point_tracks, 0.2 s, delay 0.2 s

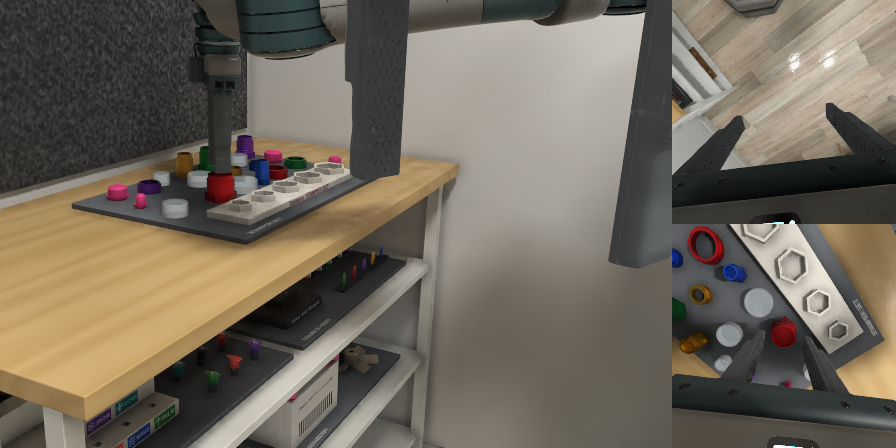R -183 -100 1185, -4 95 30, 28 30 -91, 59. L 62 -17 307, -3 95 30, 62 26 -74, 128. Base. Camera 341, 3 -95 -30
0: (217.9, 82.2, 1.149)
1: (215.1, 153.9, 1.221)
2: (221.9, 165.0, 1.149)
10: (517.6, -141.5, 0.271)
11: (656.3, 229.4, 0.252)
12: (368.8, 148.8, 0.363)
base: (0.000, 0.000, 0.000)

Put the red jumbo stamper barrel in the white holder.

0: (218.9, 82.3, 1.150)
1: (215.2, 154.0, 1.221)
2: (224.1, 165.0, 1.150)
10: (518.2, -141.4, 0.271)
11: (656.5, 230.0, 0.252)
12: (368.8, 148.8, 0.362)
